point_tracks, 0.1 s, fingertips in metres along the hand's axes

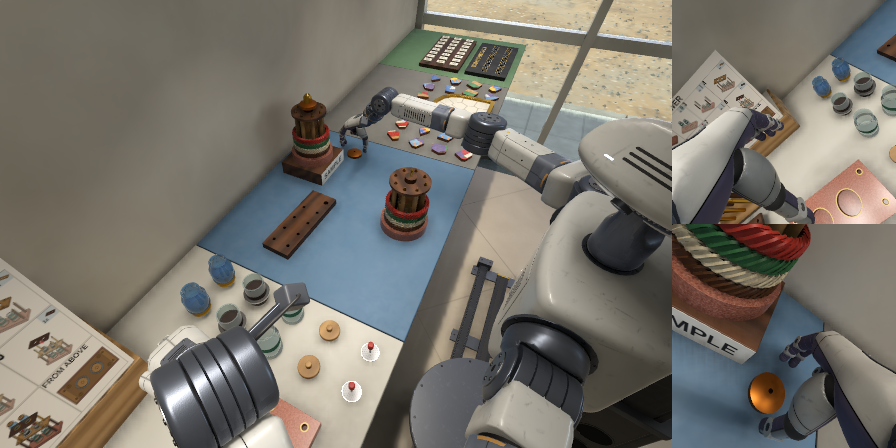R 67 -287 1277, 3 68 74, -83 -39 40, 74, tips 15 2 124, 23 91 126, 6 91 125, -10 40 66, -21 39 60. L -157 199 451, 3 67 74, 80 43 -42, 96, tips 15 12 123, 21 -106 124, 4 -106 125, -13 -107 122, -28 -104 102. Base. Camera 792, -3 -67 -74
0: (353.4, 114.9, 1.188)
1: (364.3, 148.5, 1.258)
2: (342.5, 140.7, 1.295)
3 thumb: (0.015, 0.002, 0.124)
4 index: (0.023, 0.091, 0.126)
5 middle: (0.006, 0.091, 0.125)
6 ring: (-0.010, 0.040, 0.066)
7 little: (-0.021, 0.039, 0.060)
10: (180.8, 336.5, 0.363)
11: (244.9, 405.5, 0.427)
12: (185.8, 350.7, 0.476)
13 thumb: (0.015, 0.012, 0.123)
14 index: (0.021, -0.106, 0.124)
15 middle: (0.004, -0.106, 0.125)
16 ring: (-0.013, -0.107, 0.122)
17 little: (-0.028, -0.104, 0.102)
base: (0.000, 0.000, 0.000)

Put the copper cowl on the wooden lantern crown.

0: (353.6, 115.1, 1.188)
1: (364.2, 148.7, 1.258)
2: (342.5, 140.7, 1.295)
7 little: (-0.021, 0.039, 0.059)
10: (181.0, 336.6, 0.363)
11: (245.1, 405.6, 0.427)
12: (186.0, 350.7, 0.476)
